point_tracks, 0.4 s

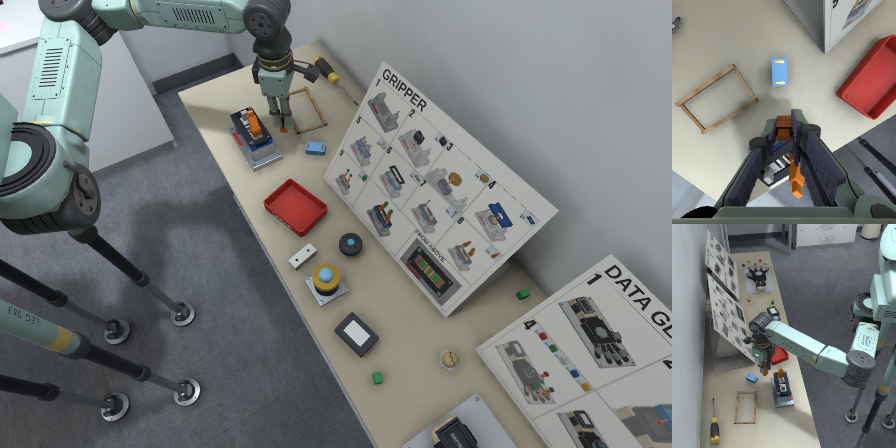R -116 -242 904, 1 50 87, -14 86 -49, 17. Base. Camera 784, 0 -49 -87
0: (276.2, 71.7, 0.800)
1: (285.1, 109.6, 0.913)
2: (281.7, 121.5, 0.895)
base: (0.000, 0.000, 0.000)

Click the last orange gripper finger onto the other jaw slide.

0: (248.8, 39.9, 0.788)
1: (263.4, 84.7, 0.897)
2: (254.4, 91.1, 0.887)
